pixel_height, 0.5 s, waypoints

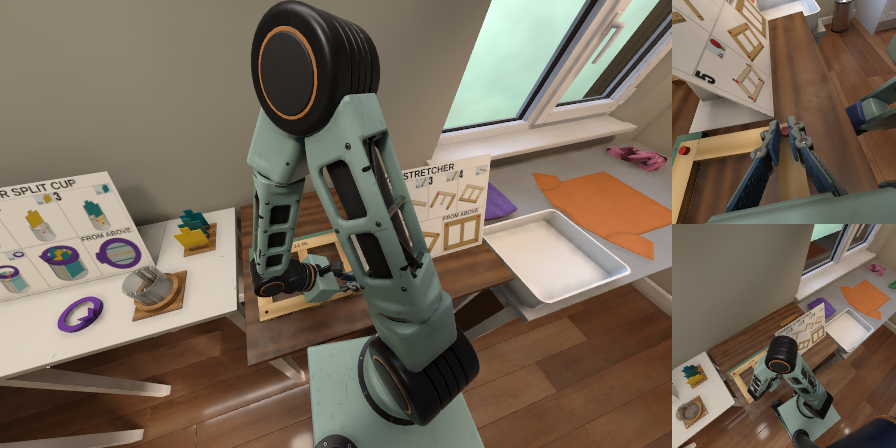R 59 594 280, 68 68 27, 37 0 -93, 14. Base. Camera 642, 0 77 64, 100 0 0

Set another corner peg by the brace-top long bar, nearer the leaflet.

R355280048500500500510 B500500500
